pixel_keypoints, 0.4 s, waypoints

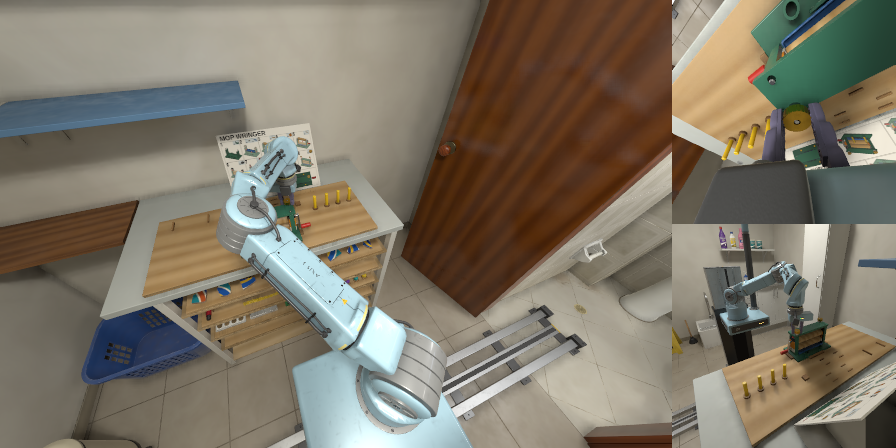R -167 -84 826, 1 70 71, -100 -2 3, 25. Base. Camera 1545, 0 -70 -72

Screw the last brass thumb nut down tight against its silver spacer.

R449422499462464501446465497 B500500500
